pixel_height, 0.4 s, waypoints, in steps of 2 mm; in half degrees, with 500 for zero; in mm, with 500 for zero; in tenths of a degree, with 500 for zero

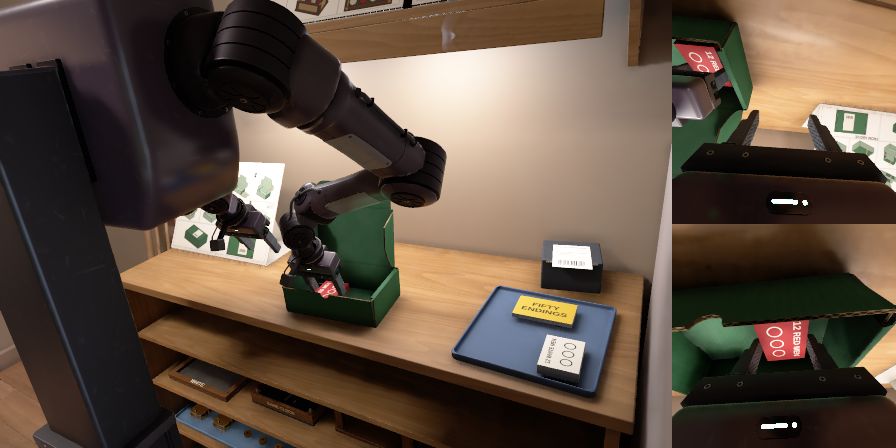R -82 538 995, 20 91 37, -88 0 47, 63. L -230 430 1048, 26 82 51, -89 0 46, 70. Base. Camera 1368, -4 35 94, 99 12 0

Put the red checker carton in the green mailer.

R327290412500500500490 L261245469500500500500 B500500500
